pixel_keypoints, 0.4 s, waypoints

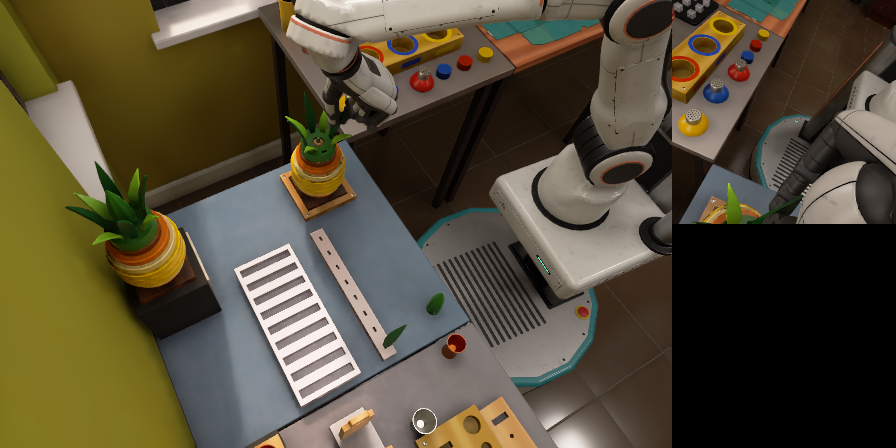R 10 -204 949, -32 43 84, 88 -20 44, 0, tips 22 54 176, 23 74 178, 9 65 89, -14 61 79, -31 60 72. Base. Camera 982, 4 -48 -88

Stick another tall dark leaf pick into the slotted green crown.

R526274503498341501510338503t502511496i502488496r499500500l501500500 B500500500
